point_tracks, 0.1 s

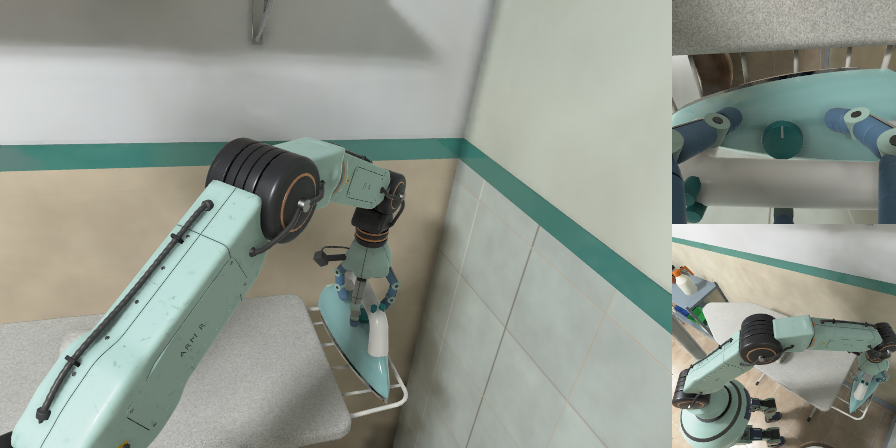R 47 157 1057, -10 87 49, 26 -45 85, 76, tips 0 -46 146, 38 23 147, -41 23 146. Camera 1614, 10 -87 -49
0: (367.5, 252.2, 0.998)
1: (353.6, 319.3, 1.016)
2: (364.7, 290.5, 1.098)
3: (0.000, -0.046, 0.146)
4: (0.038, 0.023, 0.147)
5: (-0.041, 0.023, 0.146)

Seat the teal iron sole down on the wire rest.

0: (367.7, 250.8, 0.996)
1: (353.9, 317.8, 1.015)
2: (364.8, 289.4, 1.096)
3: (0.000, -0.045, 0.147)
4: (0.039, 0.024, 0.147)
5: (-0.039, 0.022, 0.146)
